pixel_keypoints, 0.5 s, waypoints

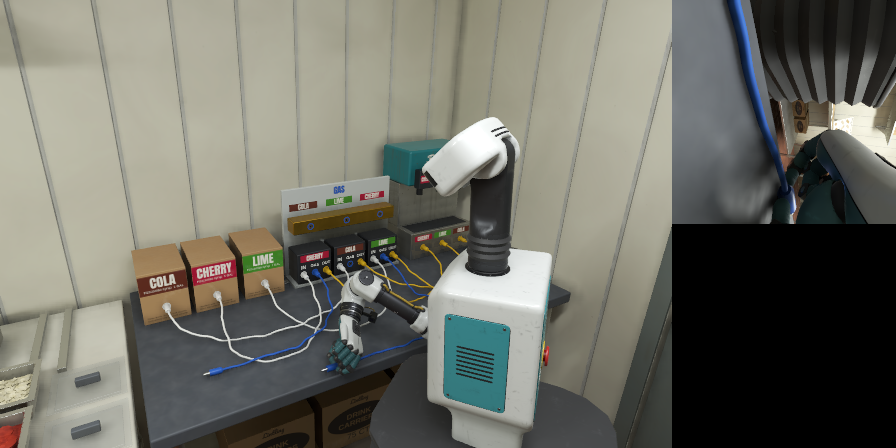R -8 381 1124, -64 77 -8, 48 31 -82, 4, tips 18 33 106, 18 60 108, 7 44 68, -9 40 60, -21 40 54. Base. Camera 753, 0 -94 -35

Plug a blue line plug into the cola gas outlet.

R523635496495686502497691507t500506497i501493496m500501496r499501498l500502498 B500500500
